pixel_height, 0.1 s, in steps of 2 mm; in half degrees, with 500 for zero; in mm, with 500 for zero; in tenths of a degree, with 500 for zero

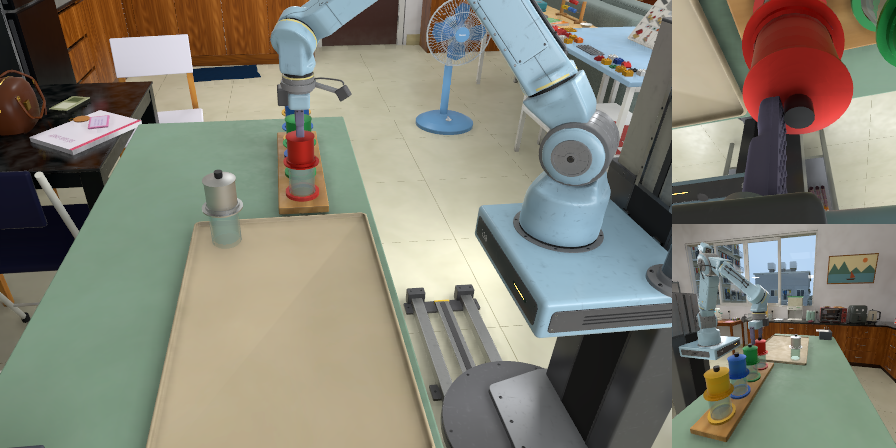R -76 434 1046, -1 100 1, -9 -1 100, 72. Base. Camera 1428, 0 54 84, 100 0 0

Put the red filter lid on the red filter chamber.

R299129497500500500500
